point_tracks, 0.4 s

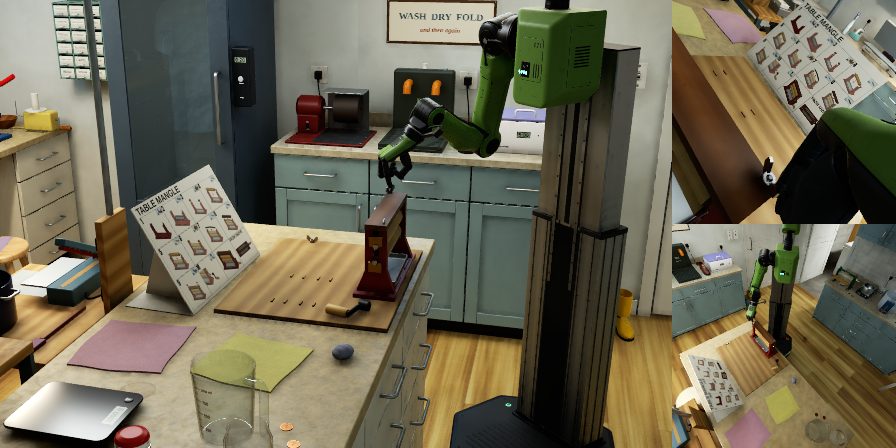R 158 -109 2261, 0 94 34, -97 8 -21, 0, tips 21 44 80, 16 53 126, 6 43 74, -10 40 66. Base. Camera 889, -1 -94 -34
0: (392.9, 141.9, 2.220)
1: (395.2, 183.7, 2.263)
2: (388.3, 184.1, 2.258)
3: (0.021, 0.044, 0.080)
4: (0.016, 0.053, 0.126)
5: (0.006, 0.043, 0.074)
6: (-0.010, 0.040, 0.066)
base: (0.000, 0.000, 0.000)

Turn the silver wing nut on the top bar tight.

0: (393.3, 144.5, 2.194)
1: (395.9, 186.7, 2.237)
2: (389.1, 187.4, 2.231)
3: (0.021, 0.044, 0.081)
4: (0.017, 0.045, 0.123)
6: (-0.010, 0.040, 0.067)
